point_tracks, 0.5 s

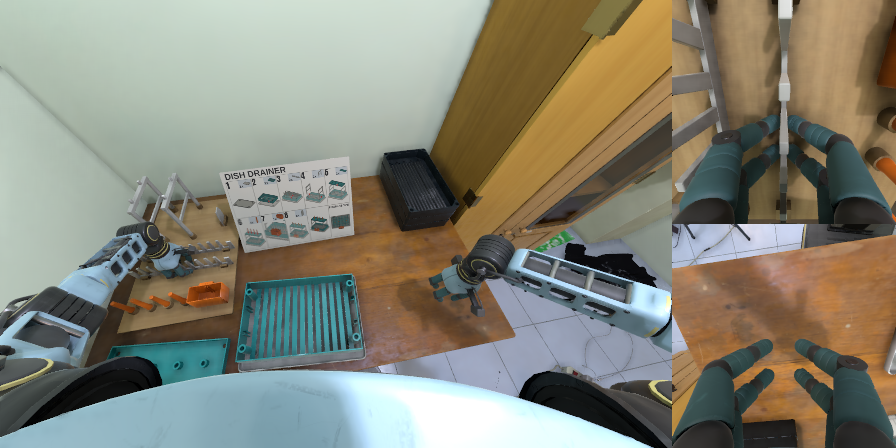R 307 189 628, 0 56 83, -100 5 -3, 22, tips 19 -19 131, 19 19 131, -19 19 131, -19 -19 131. L -527 157 779, -1 57 82, 17 81 -56, 4, tips 19 9 131, 19 -11 131, -19 -10 131, -19 9 132. Base. Camera 755, 0 -57 -82
0: (465.0, 274.4, 0.529)
1: (451.9, 290.0, 0.629)
2: (437.3, 290.8, 0.628)
3: (0.019, -0.019, 0.131)
4: (0.019, 0.019, 0.131)
5: (-0.019, 0.019, 0.131)
6: (-0.019, -0.019, 0.131)
10: (161.9, 252.1, 0.681)
11: (182.9, 271.2, 0.773)
12: (184.3, 264.9, 0.786)
13: (0.019, 0.009, 0.131)
14: (0.019, -0.011, 0.131)
15: (-0.019, -0.010, 0.131)
16: (-0.019, 0.009, 0.132)
base: (0.000, 0.000, 0.000)

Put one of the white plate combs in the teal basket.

0: (464.8, 274.2, 0.529)
1: (451.8, 289.9, 0.629)
2: (437.1, 290.7, 0.628)
3: (0.019, -0.019, 0.130)
4: (0.019, 0.020, 0.131)
6: (-0.019, -0.020, 0.131)
10: (162.1, 252.1, 0.680)
11: (183.1, 270.7, 0.773)
12: (184.3, 265.4, 0.785)
13: (0.019, -0.025, 0.105)
14: (0.019, 0.037, 0.086)
15: (-0.019, 0.036, 0.087)
16: (-0.019, -0.038, 0.085)
